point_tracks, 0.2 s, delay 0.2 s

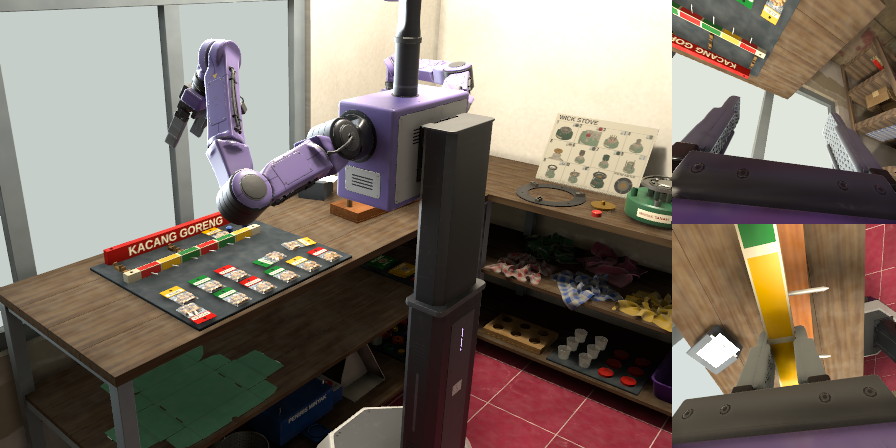R 211 -373 2412, -1 93 36, 70 26 -66, 25. L -351 -206 1509, -48 73 48, -35 34 -87, 94. Base. Camera 1621, 1 -93 -37
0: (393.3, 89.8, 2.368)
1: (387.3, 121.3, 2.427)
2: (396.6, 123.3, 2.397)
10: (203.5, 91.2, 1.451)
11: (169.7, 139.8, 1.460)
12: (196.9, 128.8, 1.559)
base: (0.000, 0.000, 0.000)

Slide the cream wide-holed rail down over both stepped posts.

0: (393.1, 95.5, 2.376)
1: (389.7, 127.4, 2.426)
2: (393.8, 128.3, 2.413)
10: (203.4, 91.3, 1.451)
11: (169.6, 139.9, 1.459)
12: (196.8, 128.8, 1.559)
